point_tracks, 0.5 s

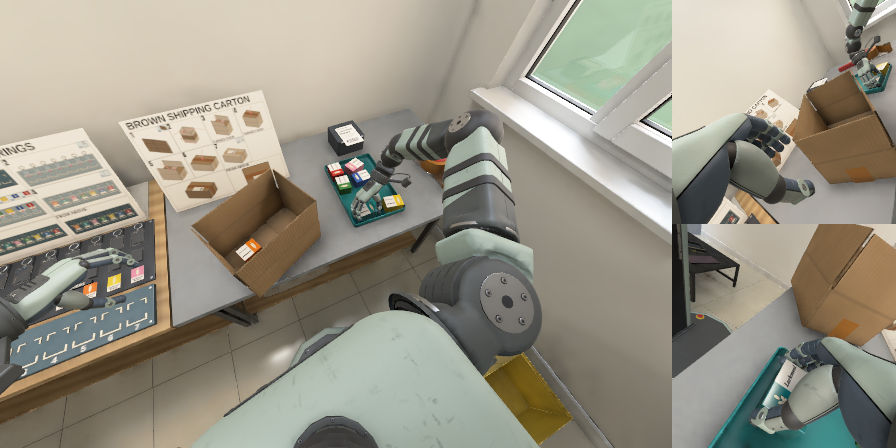R 111 -34 765, 14 77 62, -93 32 -19, 60, tips 13 3 104, 18 76 105, 3 76 105, -11 75 102. L -375 101 398, 31 24 92, -16 97 -20, 48, tips 12 -9 105, 17 -69 105, 4 -69 105, -10 -71 102. Base. Head -32 58. Camera 663, 0 -52 -85
0: (365.6, 181.8, 0.690)
1: (377.9, 209.3, 0.773)
2: (356.9, 216.6, 0.757)
3: (0.013, 0.003, 0.104)
4: (0.018, 0.076, 0.105)
5: (0.003, 0.076, 0.105)
6: (-0.011, 0.075, 0.102)
10: (13.1, 279.3, 0.287)
11: (116.7, 299.8, 0.391)
12: (130.1, 260.7, 0.404)
13: (0.012, -0.009, 0.105)
14: (0.017, -0.069, 0.105)
15: (0.004, -0.069, 0.105)
16: (-0.010, -0.071, 0.102)
base: (0.000, 0.000, 0.000)
head: (-0.566, 1.020)

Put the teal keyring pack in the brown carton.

0: (365.6, 175.6, 0.669)
1: (376.0, 205.3, 0.749)
2: (359.1, 211.2, 0.737)
3: (0.013, 0.020, 0.104)
4: (0.017, 0.066, 0.106)
5: (0.003, 0.071, 0.105)
6: (-0.011, 0.074, 0.102)
10: (13.2, 279.3, 0.287)
11: (116.7, 299.9, 0.391)
12: (130.1, 260.6, 0.404)
13: (0.012, -0.008, 0.105)
14: (0.018, -0.070, 0.105)
